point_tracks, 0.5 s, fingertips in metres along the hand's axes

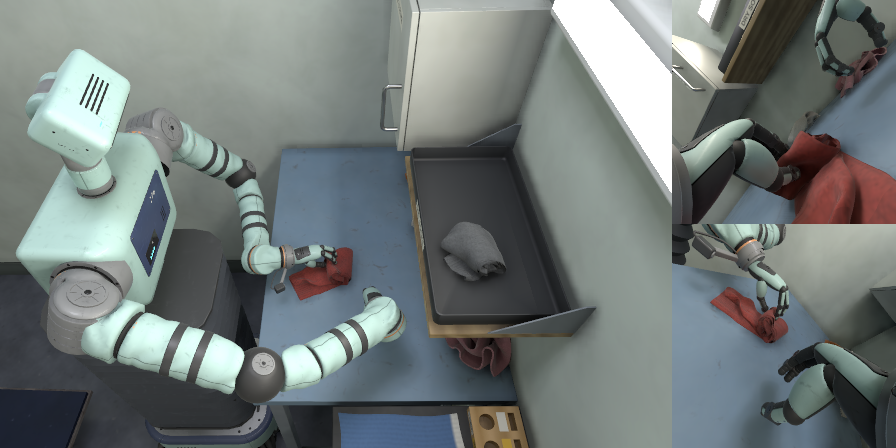R 84 217 1125, 2 57 82, -7 -82 57, 40, tips 12 13 104, 17 66 105, 4 66 105. L -15 107 1247, 63 35 70, -73 57 37, 9, tips 12 -28 104, 18 -49 107, 3 -50 107. Base. Camera 1072, -2 -63 -77
0: (370.6, 288.3, 1.026)
1: (369.9, 321.0, 1.108)
2: (367.2, 298.7, 1.142)
3 thumb: (0.012, 0.013, 0.104)
4 index: (0.017, 0.066, 0.105)
5 middle: (0.004, 0.066, 0.105)
10: (300.3, 248.1, 1.163)
11: (325.9, 264.2, 1.252)
12: (333.5, 258.6, 1.241)
13 thumb: (0.012, -0.028, 0.104)
14 index: (0.018, -0.049, 0.107)
15 middle: (0.003, -0.050, 0.107)
base: (0.000, 0.000, 0.000)

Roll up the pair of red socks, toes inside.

0: (370.6, 288.2, 1.026)
1: (369.9, 321.0, 1.108)
2: (367.2, 298.6, 1.142)
3 thumb: (0.012, 0.014, 0.104)
10: (304.1, 244.9, 1.160)
11: (315.4, 269.3, 1.260)
12: (339.5, 255.2, 1.240)
13 thumb: (0.013, -0.001, 0.104)
14 index: (0.017, -0.076, 0.106)
15 middle: (0.003, -0.077, 0.105)
